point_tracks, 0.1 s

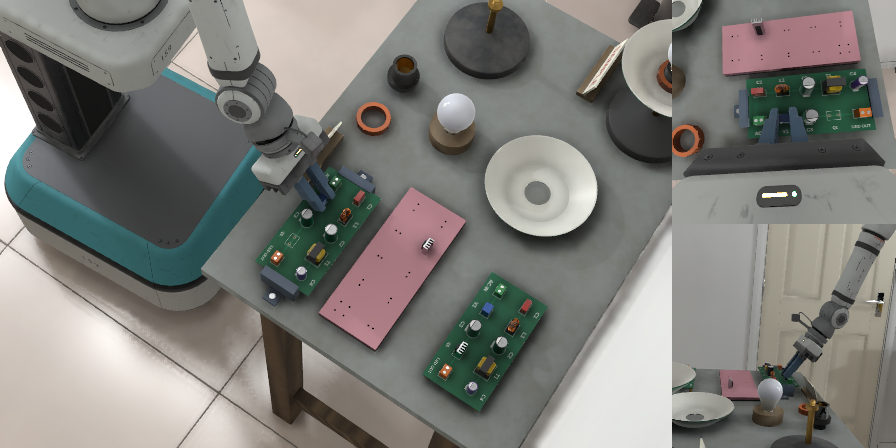R -22 -40 1673, 45 63 63, -57 75 -34, 14. Camera 2357, 2 -41 -91
0: (281.5, 142.0, 1.598)
1: (326.9, 188.0, 1.679)
2: (313.7, 205.1, 1.667)

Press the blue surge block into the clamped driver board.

0: (281.2, 141.1, 1.596)
1: (329.6, 183.7, 1.679)
2: (310.9, 207.9, 1.663)
